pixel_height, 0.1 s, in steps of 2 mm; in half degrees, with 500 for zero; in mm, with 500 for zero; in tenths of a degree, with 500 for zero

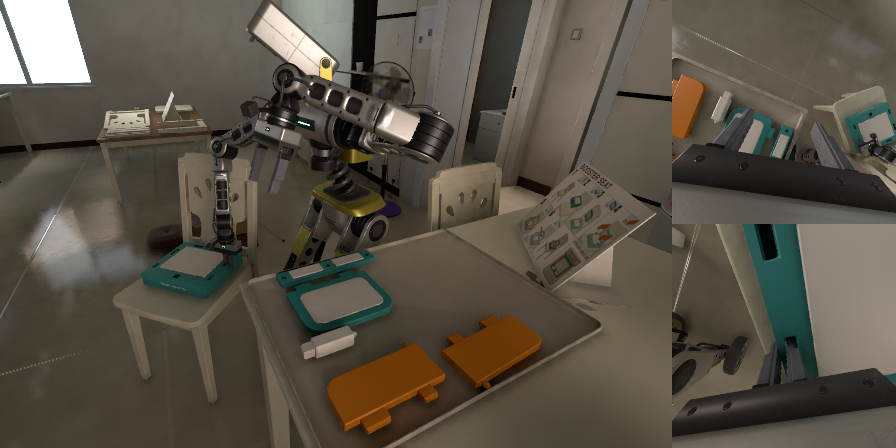R -439 832 1218, -2 100 -1, -95 -1 30, 9. L -150 257 693, -30 93 -23, -61 0 79, 80. Base. Camera 1335, 1 46 89, 100 -2 0

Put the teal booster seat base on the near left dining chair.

R228265252500500501510 L263180539 B500500500
